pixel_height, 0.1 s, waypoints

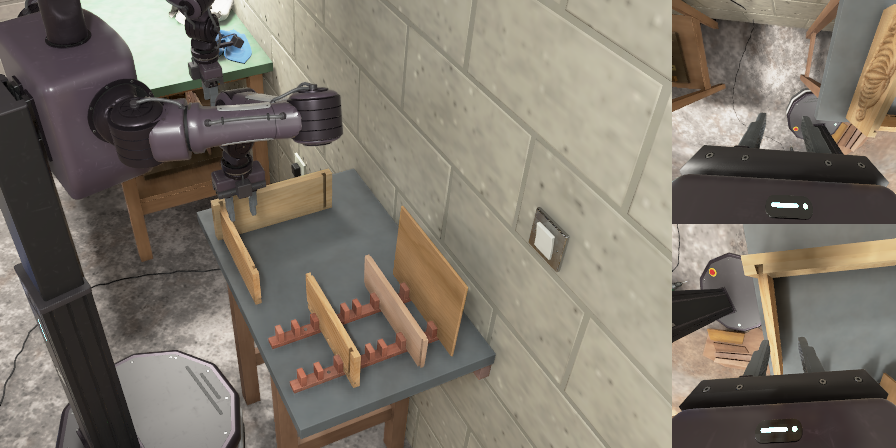R -213 1130 1290, 0 100 0, 91 0 41, 40. L -319 1047 1635, 0 100 0, 41 0 -91, 50. Base. Camera 1286, 0 67 74, 100 0 0

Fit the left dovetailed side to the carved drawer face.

R254222160499500500500 L211099240500500500500 B500500500
